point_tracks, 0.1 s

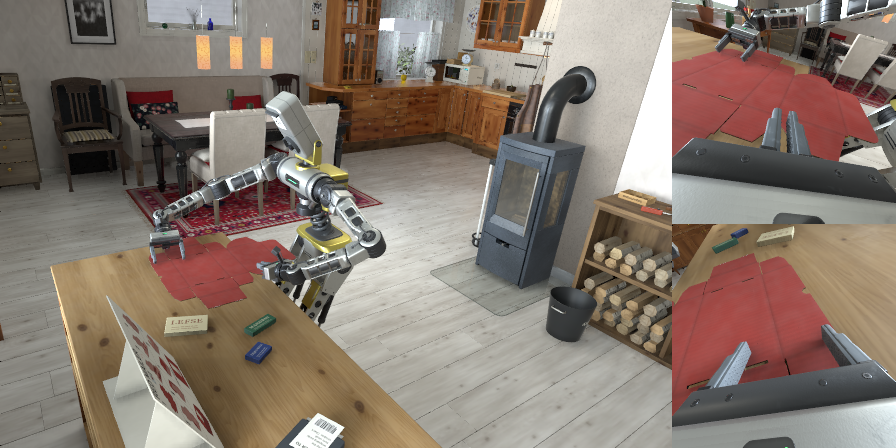R -671 137 1946, 36 77 -52, -90 13 -43, 100. L -285 157 1848, -70 -10 71, 71 -23 67, 9. Base. Camera 1795, 6 -91 -40
0: (163.3, 233.7, 2.008)
1: (183.7, 254.8, 1.971)
2: (152.8, 259.4, 1.920)
10: (279.9, 269.2, 1.763)
11: (263.7, 263.0, 1.858)
12: (257.5, 265.1, 1.839)
base: (0.000, 0.000, 0.000)

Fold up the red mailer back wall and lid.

0: (163.8, 235.9, 2.013)
1: (184.1, 257.5, 1.979)
2: (153.3, 262.2, 1.928)
10: (297.6, 273.6, 1.779)
11: (278.4, 263.6, 1.864)
12: (274.4, 265.2, 1.850)
